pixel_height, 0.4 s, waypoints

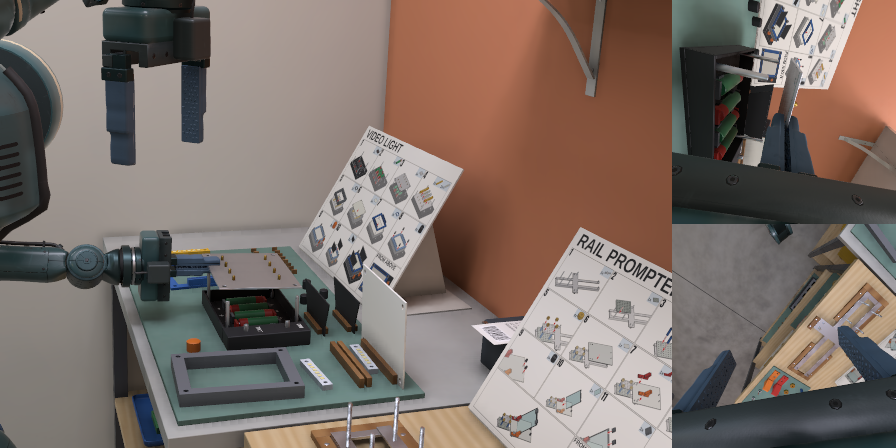R -156 175 868, 0 100 0, 37 0 93, 110. L -187 520 1527, 95 4 30, 4 -100 1, 2. Base. Camera 620, 1 28 96, 100 -4 0

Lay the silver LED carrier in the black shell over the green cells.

R159139444 L211268092499497501498 B500500500
